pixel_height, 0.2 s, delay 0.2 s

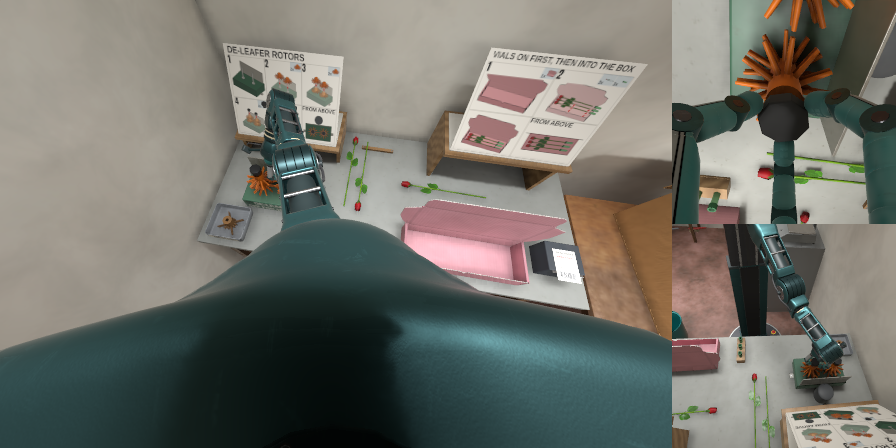R -188 677 475, 0 100 0, 51 0 86, 39, tips 0 -28 153, 24 14 153, -24 14 153. Base. Camera 863, 0 93 38, 100 0 0

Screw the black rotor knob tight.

R283171185500569500482t500512496i487493494m517490492 B500500500
